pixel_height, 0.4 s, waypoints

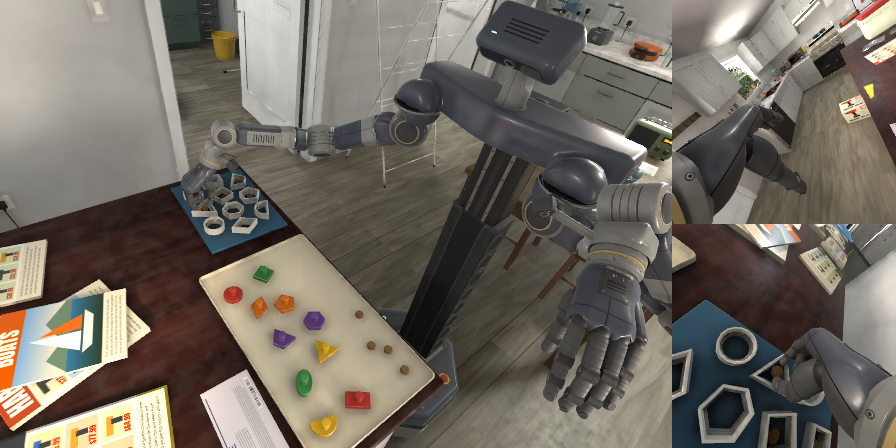R -318 778 893, 8 100 6, -80 10 -59, 11, tips 15 28 124, 15 64 125, 6 43 72, -10 40 64, -21 39 58. L 318 412 227, -22 91 -36, 47 42 78, 96, tips 15 12 123, 21 -106 124, 4 -106 125, -13 -107 122, -28 -104 102. Base. Camera 821, 8 67 74, 99 -12 0

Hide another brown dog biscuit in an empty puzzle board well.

R212207061499497501512t500495501i500510501m500500502r500500502l500500501 L552365410 B500500500
